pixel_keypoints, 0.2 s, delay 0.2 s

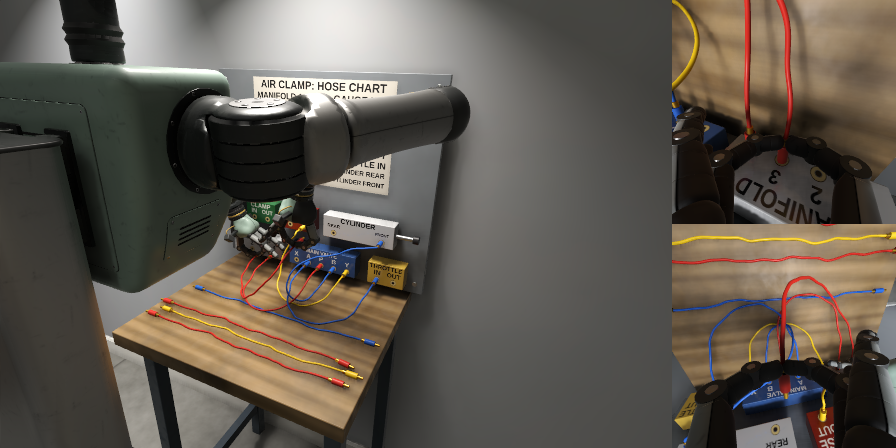R -106 58 945, -15 85 50, -89 -34 30, 0, tips 0 -10 128, 23 86 142, 0 7 131, -23 79 145. L -258 104 1215, 34 87 36, -87 15 47, 0, tips 0 11 130, 23 -90 139, 0 -7 132, -23 -89 139. Base. Camera 604, 3 -93 -37

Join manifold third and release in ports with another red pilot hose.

R463471500462535499454529501t500519485i500503498m500469472r500500500 L406499500417546503426545497t500508499i500487490m500490498r500487490 B500500500
